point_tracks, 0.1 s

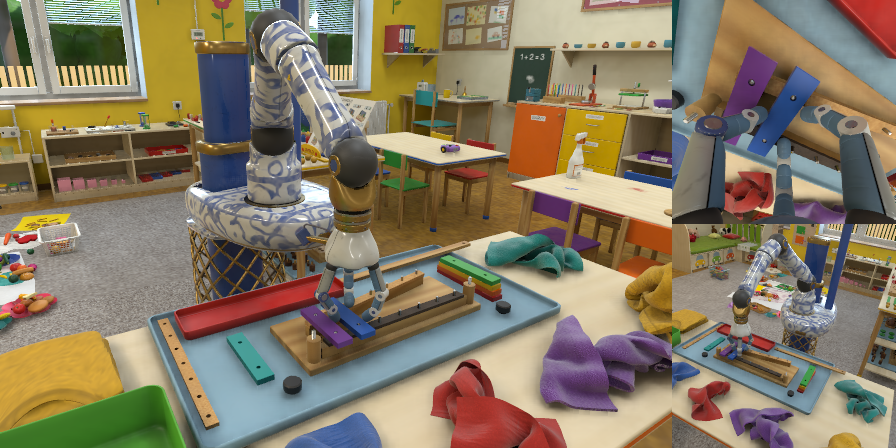R 25 144 789, -1 94 34, 84 -18 51, 43, tips 0 -30 147, 26 15 147, -25 15 147. Base. Camera 466, 1 -94 -34
0: (350.9, 242.3, 0.748)
1: (333.9, 313.1, 0.772)
2: (364.7, 302.8, 0.805)
3: (0.000, -0.030, 0.147)
4: (0.026, 0.015, 0.147)
5: (-0.025, 0.015, 0.147)
base: (0.000, 0.000, 0.000)

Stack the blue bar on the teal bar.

0: (350.8, 244.8, 0.749)
1: (333.8, 315.5, 0.774)
2: (364.6, 305.1, 0.806)
5: (-0.026, 0.015, 0.147)
